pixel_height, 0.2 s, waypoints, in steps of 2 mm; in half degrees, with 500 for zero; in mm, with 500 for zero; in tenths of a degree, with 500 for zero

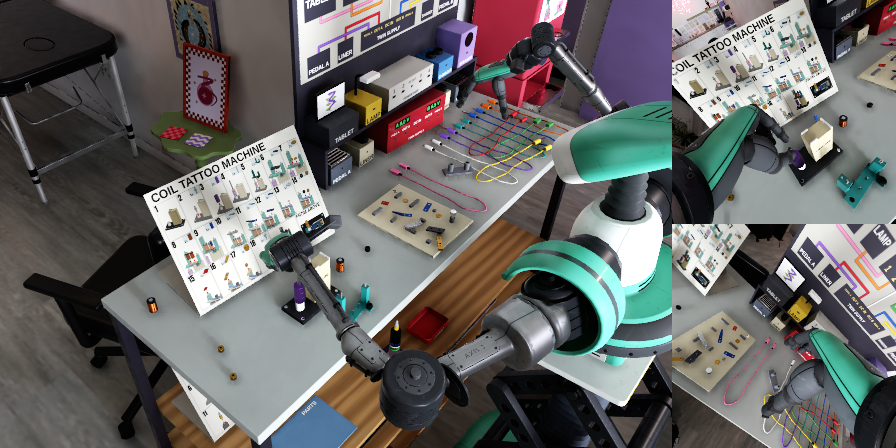R 363 752 1330, 0 100 -1, -85 0 53, 96, tips 15 -12 123, 21 106 124, 4 106 125, -13 107 122, -28 104 102. L -84 910 929, 22 95 21, 56 6 -83, 6, tips 15 -32 124, 15 -62 126, 7 -44 74, -10 -40 66, -22 -39 59. Base. Camera 1950, 0 65 76, 100 0 0

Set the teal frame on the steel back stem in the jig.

R482108599 L297266521500502500501t500500500i500500500m500500500r500499499l500500500 B500500500
